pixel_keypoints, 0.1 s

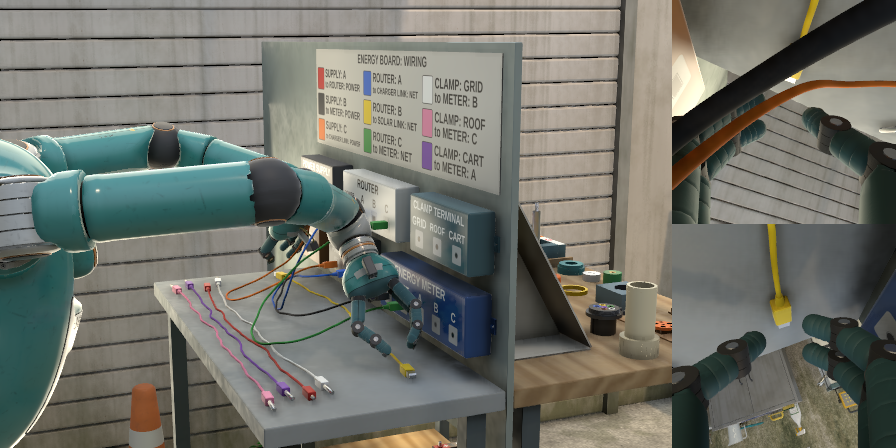R 95 182 1474, 36 83 -42, 93 -32 15, 26, tips 0 -22 146, 12 21 147, -12 21 147. L -121 63 2035, -23 58 78, -76 39 -52, 26, tips 0 22 145, 12 -21 147, -12 -21 147. Base. Camera 510, -1 -98 -19

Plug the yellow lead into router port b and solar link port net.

R531574501547680501572667500t500501500i500500500m500500500 L454491506432550502451536505t500500500i500501500m500500500 B500500500
